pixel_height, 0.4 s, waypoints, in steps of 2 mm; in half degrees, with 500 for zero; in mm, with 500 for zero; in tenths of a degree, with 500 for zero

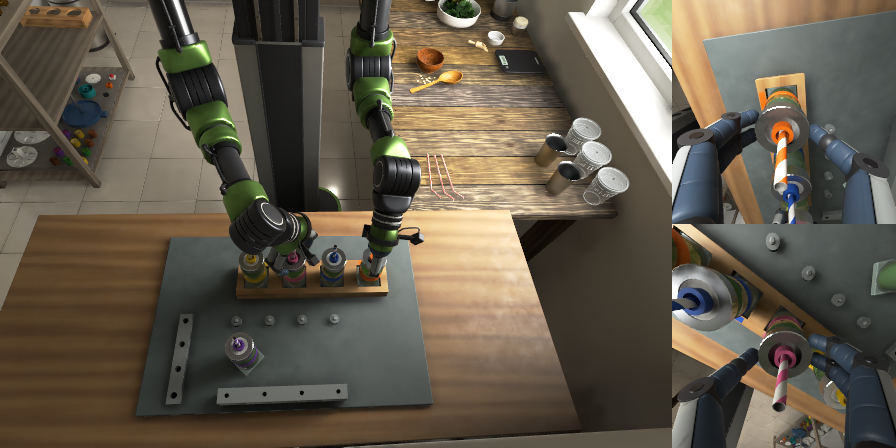R -49 802 377, 0 100 0, -72 0 -69, 53, tips 0 -36 145, 12 34 147, -12 35 147. L 139 802 383, 0 100 0, -18 0 -98, 53, tips 0 35 145, 12 -35 147, -12 -35 147. Base. Camera 1808, 5 86 51, 100 -6 0

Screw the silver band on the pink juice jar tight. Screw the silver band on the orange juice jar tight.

R292258503500590500483t500514497i500490498m500490498 L373257502501591500483t500488497i500510498m500511498 B500500500
